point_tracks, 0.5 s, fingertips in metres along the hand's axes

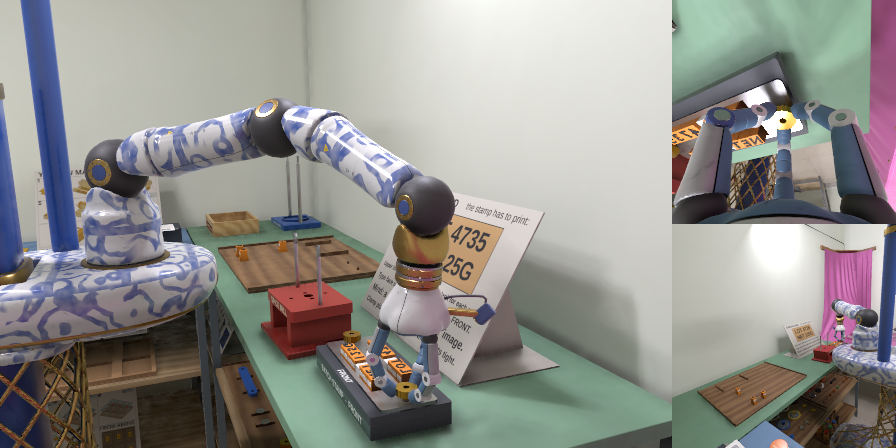R 97 221 771, -5 97 22, -58 15 -80, 22, tips 0 -19 144, 14 9 143, -18 10 145. Base. Camera 422, -3 -98 -18
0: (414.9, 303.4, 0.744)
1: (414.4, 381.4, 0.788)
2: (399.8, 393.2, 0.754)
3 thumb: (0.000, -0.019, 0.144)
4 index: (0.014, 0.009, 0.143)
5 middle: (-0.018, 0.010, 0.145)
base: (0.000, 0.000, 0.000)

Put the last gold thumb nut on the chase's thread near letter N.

0: (407.4, 306.0, 0.736)
1: (415.7, 388.3, 0.768)
2: (396.0, 389.0, 0.767)
3 thumb: (-0.002, -0.003, 0.136)
4 index: (-0.008, 0.002, 0.130)
5 middle: (0.010, -0.005, 0.126)
